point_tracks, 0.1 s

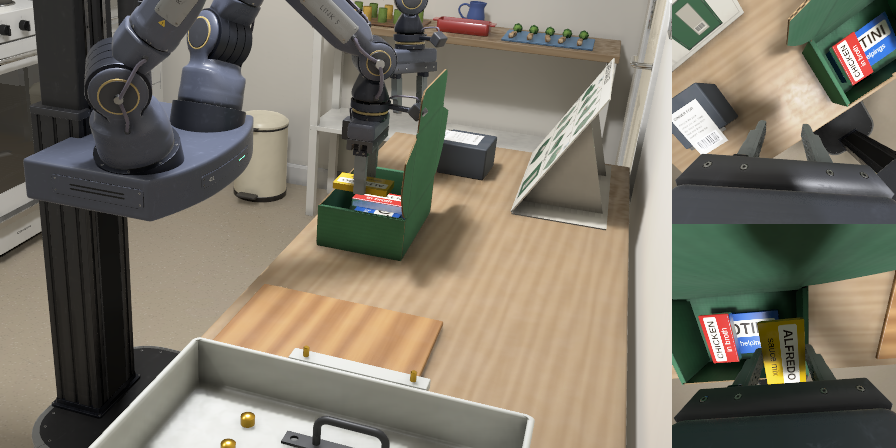R 52 -76 1481, -6 92 40, -30 36 -88, 57. L 156 -250 1754, 1 96 28, -85 15 -51, 50. Base. Camera 644, 6 -91 -40
0: (368.7, 116.1, 1.434)
1: (369.5, 174.0, 1.515)
2: (357.9, 187.6, 1.447)
10: (409.0, 48.2, 1.721)
11: (394.7, 106.9, 1.737)
12: (421.1, 104.3, 1.772)
base: (0.000, 0.000, 0.000)

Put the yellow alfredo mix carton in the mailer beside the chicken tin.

0: (375.7, 115.7, 1.470)
1: (376.5, 172.1, 1.551)
2: (365.3, 185.1, 1.486)
10: (409.1, 48.4, 1.722)
11: (394.8, 107.1, 1.737)
12: (421.2, 104.4, 1.773)
